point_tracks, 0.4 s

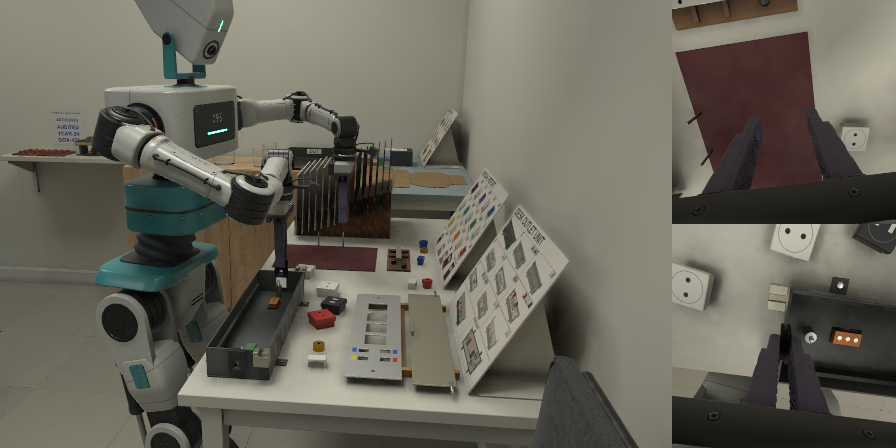R -141 96 1519, -1 97 26, -10 26 -96, 11. L 22 -23 1728, -1 96 26, -10 26 -96, 50. Base. Camera 579, 1 -97 -26
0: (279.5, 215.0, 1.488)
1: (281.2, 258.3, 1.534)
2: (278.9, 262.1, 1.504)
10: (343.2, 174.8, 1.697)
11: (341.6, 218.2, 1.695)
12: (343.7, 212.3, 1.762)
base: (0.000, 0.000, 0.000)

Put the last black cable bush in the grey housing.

0: (279.5, 227.0, 1.496)
1: (280.9, 270.4, 1.537)
2: (279.4, 273.0, 1.518)
10: (343.3, 174.7, 1.697)
11: (341.6, 218.2, 1.695)
12: (343.7, 212.3, 1.762)
